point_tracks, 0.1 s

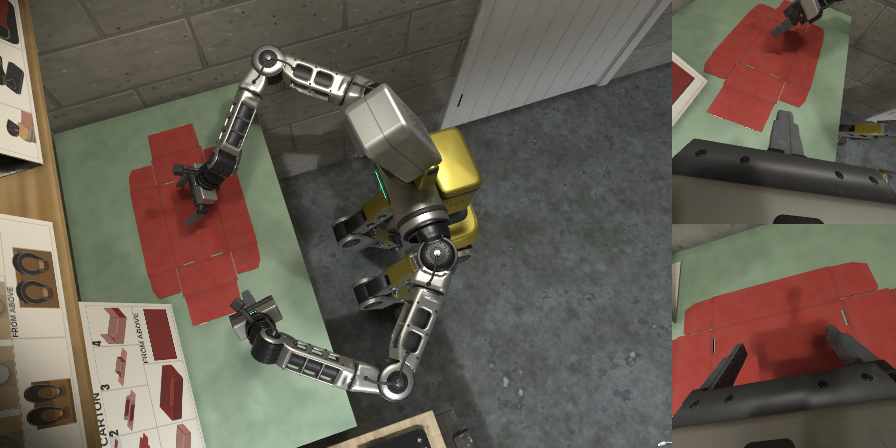R -423 -61 1516, -63 46 63, -31 -89 33, 110. L -221 180 1341, -35 -41 84, 88 -44 16, 0. Base. Camera 1464, -1 -35 -94
0: (205.0, 179.8, 1.441)
1: (189.9, 222.0, 1.495)
2: (179.7, 181.5, 1.538)
10: (257.3, 322.4, 1.240)
11: (249.8, 293.3, 1.343)
12: (242.5, 297.1, 1.340)
base: (0.000, 0.000, 0.000)

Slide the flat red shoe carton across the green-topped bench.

0: (205.0, 181.9, 1.448)
1: (191.4, 223.8, 1.505)
2: (181.4, 183.6, 1.549)
10: (255.6, 322.0, 1.244)
11: (248.1, 293.1, 1.346)
12: (240.8, 296.8, 1.343)
